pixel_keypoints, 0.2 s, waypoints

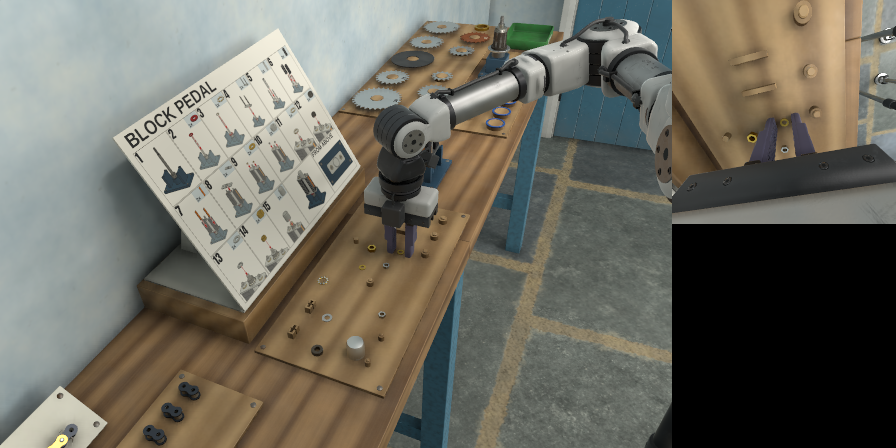R 111 40 970, 7 79 61, 90 22 -38, 21. Camera 643, -7 -79 -61

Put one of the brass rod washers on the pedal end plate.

R563449501553531500573538502
